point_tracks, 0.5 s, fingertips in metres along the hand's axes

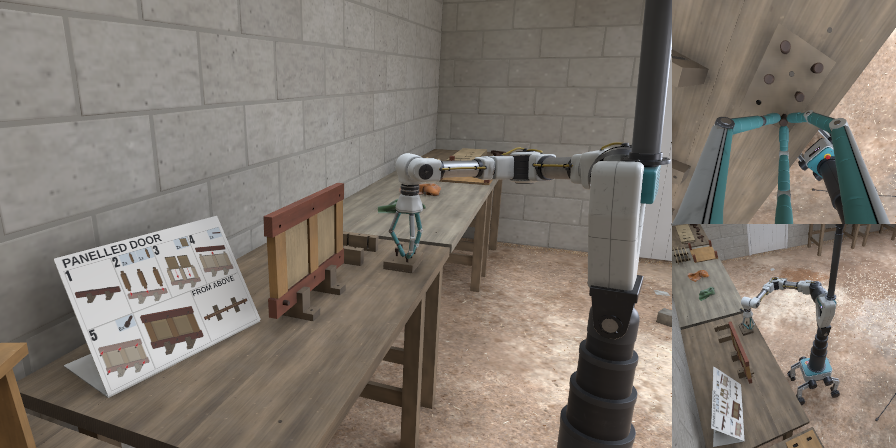R 236 99 1675, 1 96 28, 92 11 -39, 12, tips 0 -13 200, 11 6 200, -11 6 200. Base. Camera 1439, 0 -96 -28
0: (407.8, 217.8, 1.642)
1: (401.9, 252.2, 1.681)
2: (411.3, 253.5, 1.669)
3 thumb: (0.000, -0.013, 0.200)
4 index: (0.011, 0.006, 0.200)
5 middle: (-0.011, 0.006, 0.200)
base: (0.000, 0.000, 0.000)

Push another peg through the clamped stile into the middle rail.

0: (407.8, 217.8, 1.642)
1: (401.3, 252.1, 1.682)
2: (411.8, 253.5, 1.668)
3 thumb: (0.000, 0.008, 0.191)
4 index: (-0.017, -0.010, 0.186)
5 middle: (0.017, -0.010, 0.186)
